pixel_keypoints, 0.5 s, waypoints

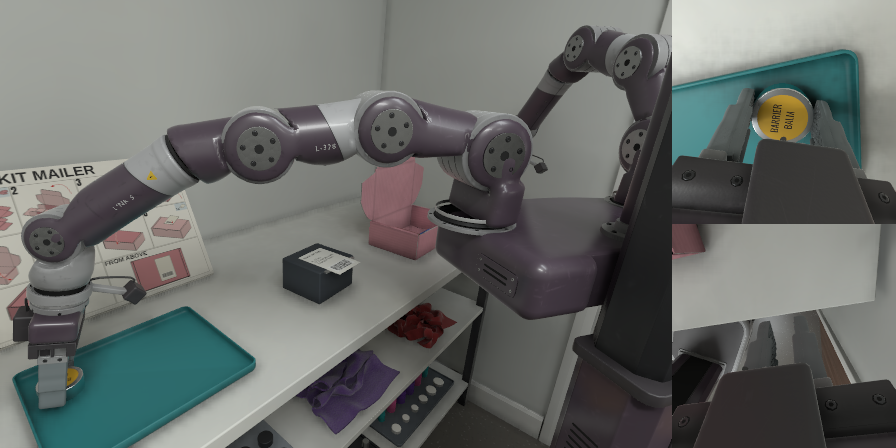R 502 -74 1148, -14 90 42, 66 -23 72, 20. L -394 223 524, -21 95 24, -44 -32 84, 55. Base. Camera 423, 4 -94 -34

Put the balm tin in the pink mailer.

R673407500 L224605490225698484215744497 B500500500
